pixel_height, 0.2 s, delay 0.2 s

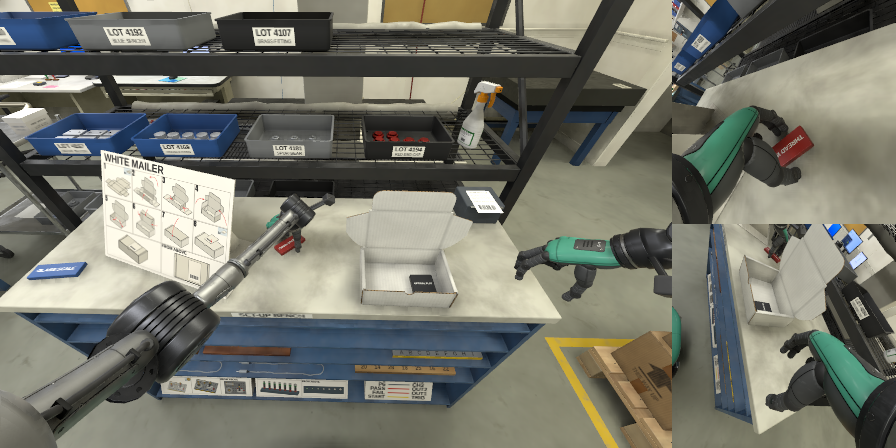R 436 463 318, 1 100 0, -75 0 66, 70, tips 15 4 124, 24 89 126, 6 89 125, -10 40 66, -21 39 60. L -137 573 548, 0 100 1, 61 0 -79, 61, tips 15 -8 124, 23 -85 125, 6 -85 125, -10 -40 66, -22 -39 59. Base. Head 2 42. Camera 787, 0 68 74, 100 0 0

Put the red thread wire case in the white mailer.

R543283324500500500501t500500500i500500500m500500500r500500500l500501499 L290240213500500500473t500485500i500515500m500514500r500500500l500500500 B500500500
